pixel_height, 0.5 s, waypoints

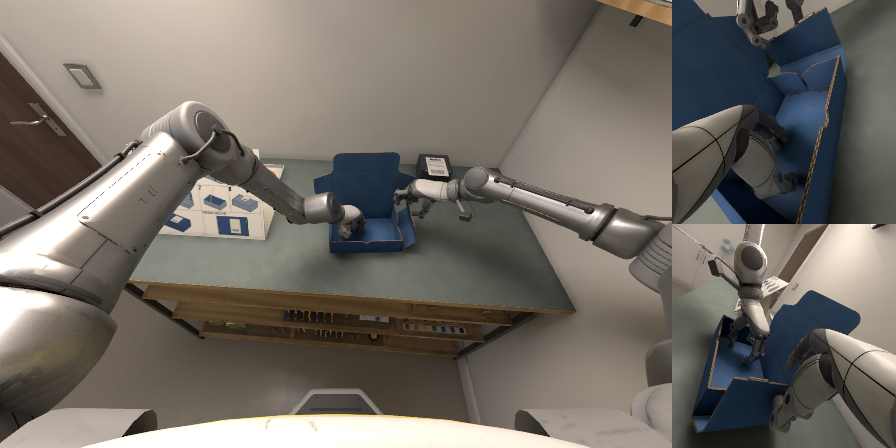R 221 584 542, -32 93 16, -83 -36 44, 27, tips 15 21 123, 17 81 124, 7 47 81, -11 43 71. L 50 683 518, 0 100 0, -69 0 -72, 46, tips 14 -23 133, 26 -88 135, 6 -82 135, -11 -44 70. Base. Head 0 50. Camera 701, 0 77 64, 100 0 0

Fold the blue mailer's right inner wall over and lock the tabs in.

R392207125494508490501t500499499i500500500m500500500r500500500 L349236006499501501504t499504501i500503500m500498501r500500500 B500500500
